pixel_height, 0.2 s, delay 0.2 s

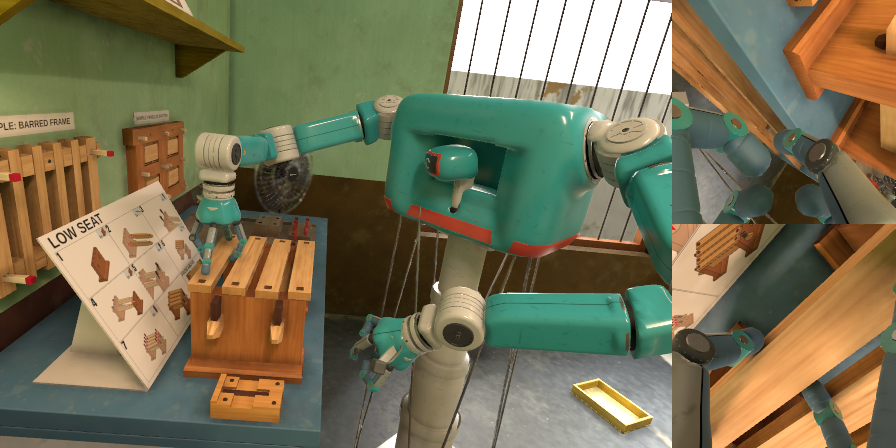R -211 331 745, 0 100 1, 100 0 2, 41, tips 0 -27 123, 89 0 115, 0 27 123, -90 0 113. L 78 426 576, -61 68 40, -79 -52 -32, 6, tips 0 0 123, 19 0 91, 0 -19 91, -19 0 91. Base. Camera 505, 3 31 95, 99 -10 0

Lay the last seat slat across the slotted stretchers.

R218249186500500500501t500500500i502500498m500500500r502500501 L355356079500500500499t500500500i499500501m500499500r501500501
